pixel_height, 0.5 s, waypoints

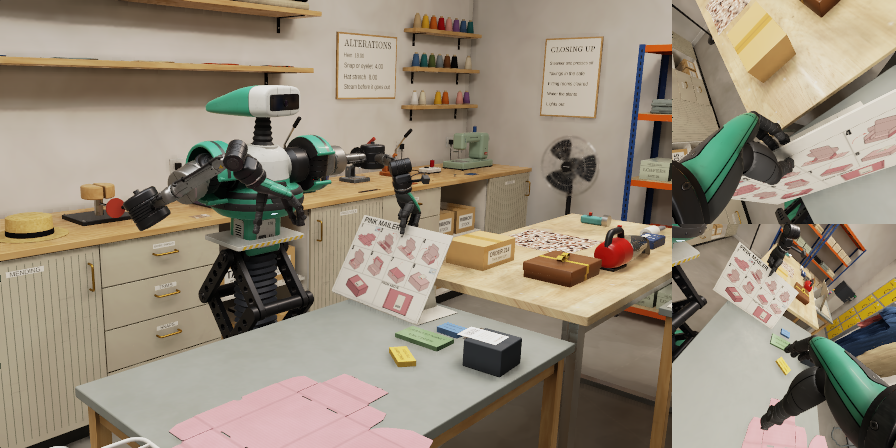R -147 354 1639, 7 100 5, 82 -8 57, 96, tips 15 -12 123, 21 106 124, 4 106 125, -13 107 122, -28 104 102. L 241 482 2157, -27 92 -27, -65 -38 -66, 9, tips 14 -33 124, 23 -57 124, 1 -58 125, -10 -43 56, -22 -42 52. Base. Camera 726, 0 21 98, 100 -1 0

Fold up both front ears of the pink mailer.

R276224373 L412213300500500500521t502509501i500487502m505488501r500504508l501503508 B500500500
